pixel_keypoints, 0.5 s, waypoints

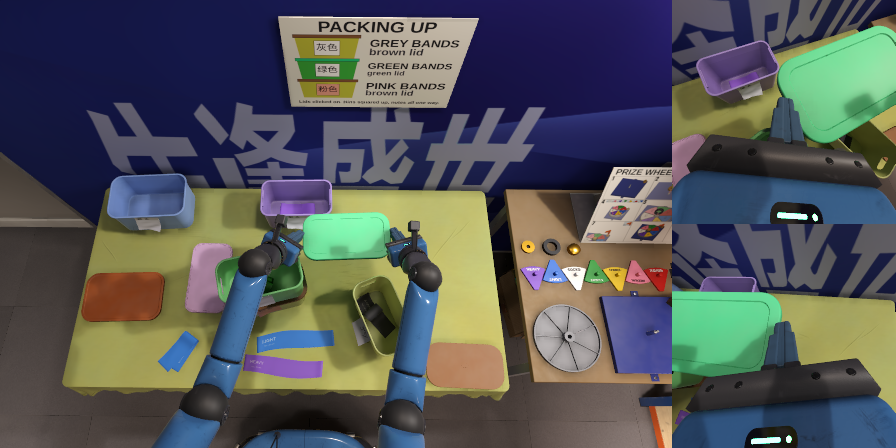R 161 27 1235, -20 -43 88, 96 -25 10, 0. L -103 34 1234, 37 -27 89, 84 50 -20, 0. Base. Camera 2247, 0 -38 -93

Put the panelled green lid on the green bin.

R571545500551516500560512501 L442538500466520499460514499 B495506501
